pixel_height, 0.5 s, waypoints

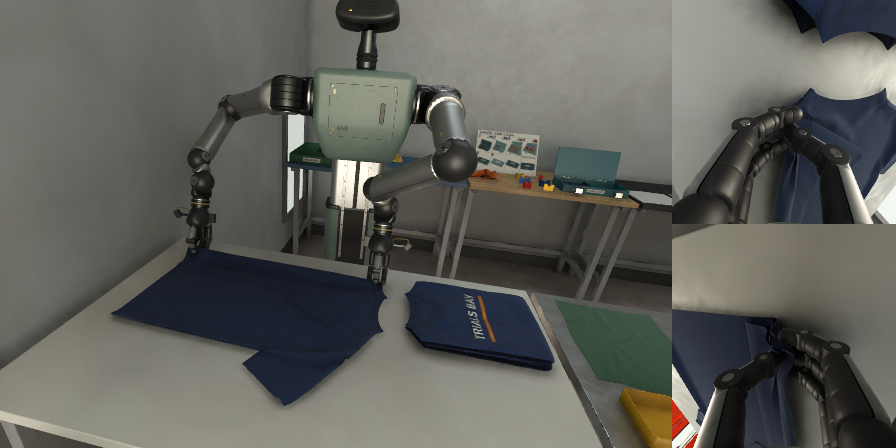R -438 610 1083, -6 93 -35, 18 36 92, 4, tips 0 -8 142, 23 3 144, 0 14 147, -23 5 145. L 165 612 966, -6 94 -34, -19 -34 -92, 1, tips 0 7 144, 23 10 140, 0 -12 148, -23 -1 145. Base. Camera 645, 3 41 91, 100 -6 0

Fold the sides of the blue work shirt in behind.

R196250030500500500496t500517491i500496498m500483493r500492496 L375280026499500500499t500478486i500500500m500518493r500510495 B500500500
